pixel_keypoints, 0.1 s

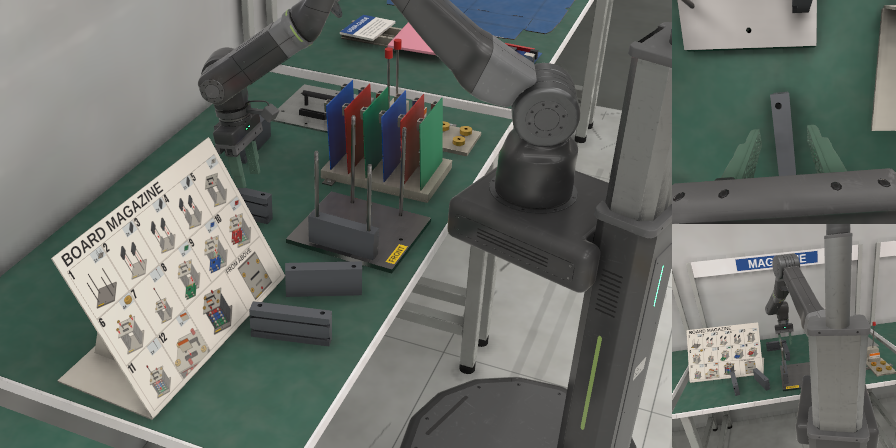R -179 -99 1961, 14 86 49, -39 50 -77, 50. Base. Camera 1906, 0 -83 -55

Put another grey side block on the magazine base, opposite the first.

R397352506416419506400444506 B500500500
